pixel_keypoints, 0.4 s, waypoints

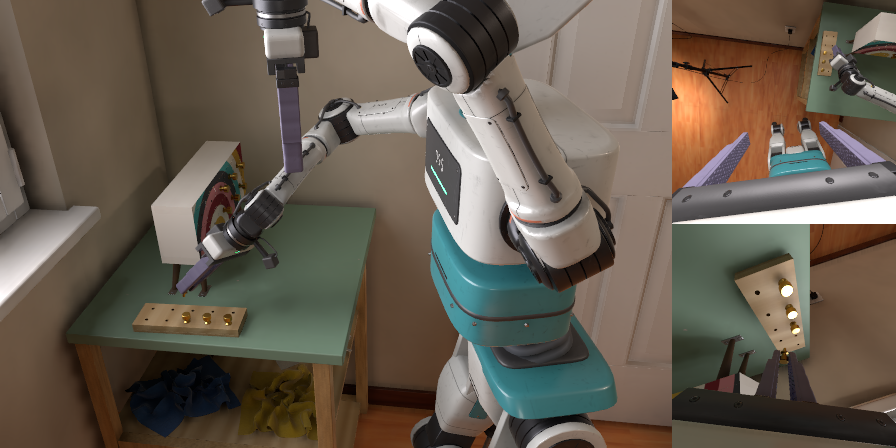R -314 129 1379, -67 61 42, -44 13 -89, 16. L -64 -115 924, 4 87 50, -11 -49 87, 128. Base. Camera 1630, -4 -87 -49

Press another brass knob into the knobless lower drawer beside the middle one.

R424523526385547524379540538 L448253500452350500457410500 B500500500
